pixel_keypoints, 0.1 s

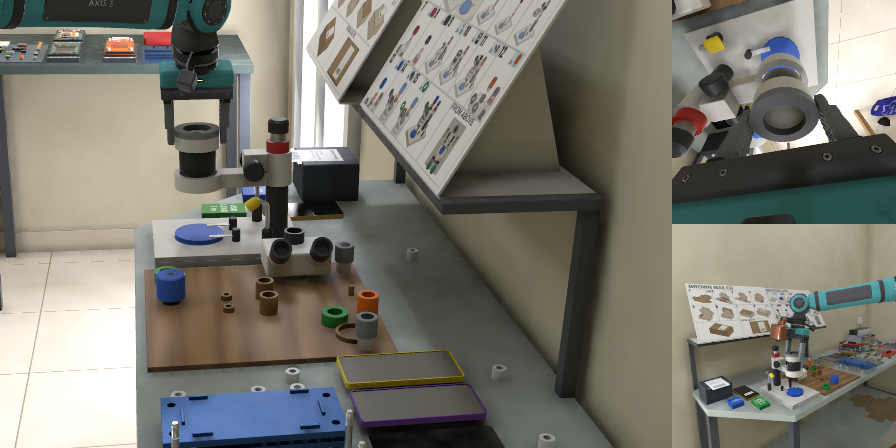R -223 -142 1612, -6 84 53, -98 5 -19, 72. Camera 637, 4 -94 -35

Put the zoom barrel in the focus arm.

R360291507387392506336395507
